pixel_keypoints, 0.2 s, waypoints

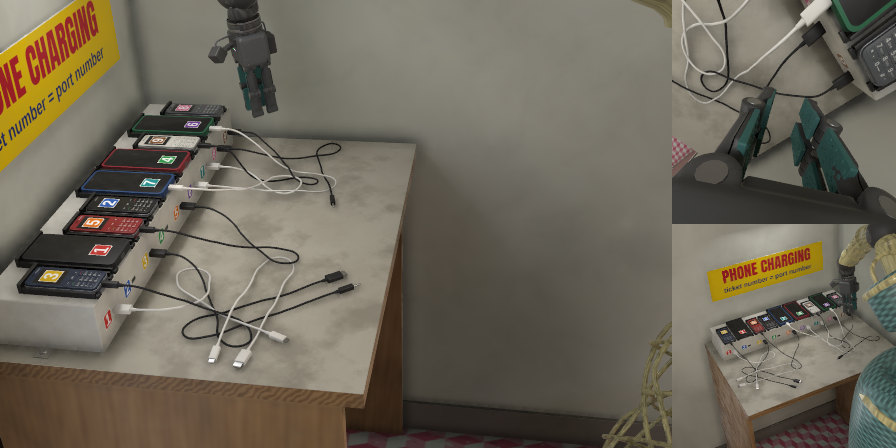R -148 -239 1696, 14 83 53, -40 -45 80, 30. Base. Camera 802, -4 -85 -52

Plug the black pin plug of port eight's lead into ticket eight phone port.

R426249484445340488430331484 B500500500
